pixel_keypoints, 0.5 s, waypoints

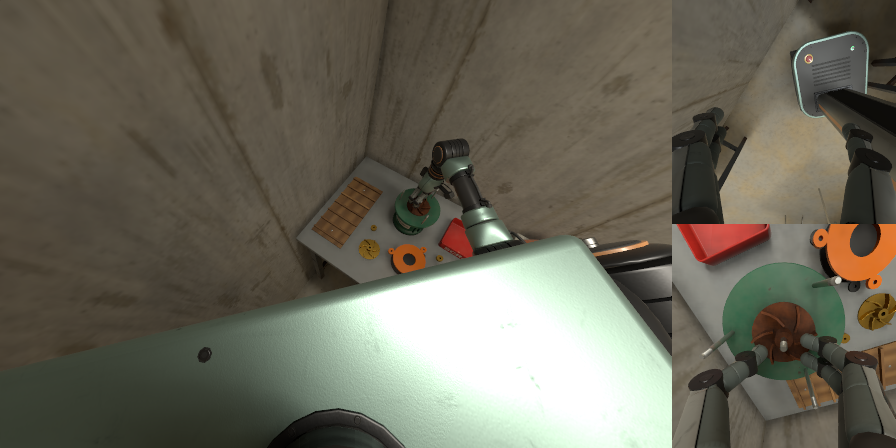R 309 -92 820, 0 43 90, -80 54 -26, 36, tips 0 -27 145, 12 26 147, -12 26 146. L -272 450 686, 0 44 90, 100 4 -2, 126, tips 0 75 146, 12 -74 147, -12 -74 147. Base. Camera 867, 0 -44 -90

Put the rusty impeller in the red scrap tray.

R593437527587460525574473523t500500500i500500500m500501500 L394728500t500500500i500500500m500500500 B500500500
